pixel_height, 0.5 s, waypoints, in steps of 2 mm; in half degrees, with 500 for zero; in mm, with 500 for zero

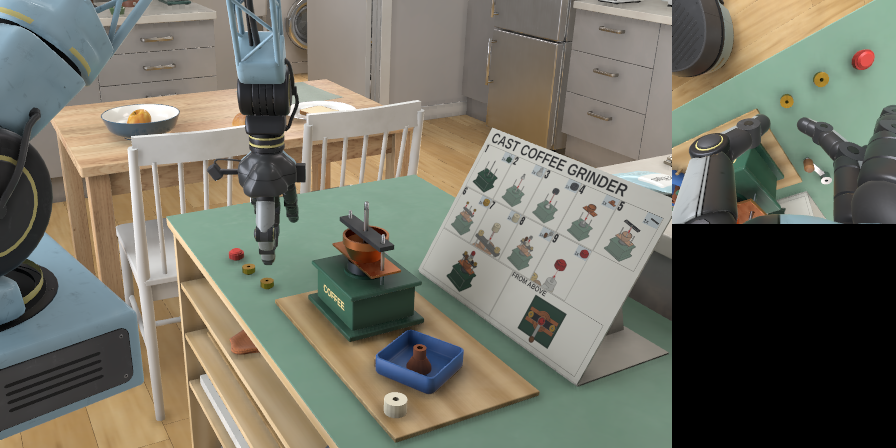R -115 571 1243, 0 100 0, 5 0 100, 35, tips 0 -30 176, 30 122 160, 0 28 178, -30 118 163. Camera 1445, 0 39 92, 100 0 0

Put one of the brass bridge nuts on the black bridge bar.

R266263417500503500501t500500500i500504497m500500500r500508494
